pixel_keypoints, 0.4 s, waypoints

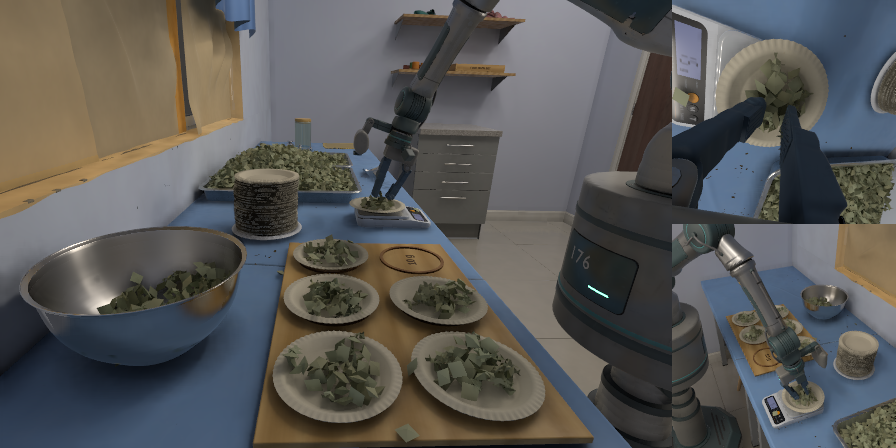R 117 -86 1048, -33 89 30, -94 -30 -15, 24. Base. Camera 342, 3 -94 -33

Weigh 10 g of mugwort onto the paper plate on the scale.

R556390499547454499532447499 B500500500
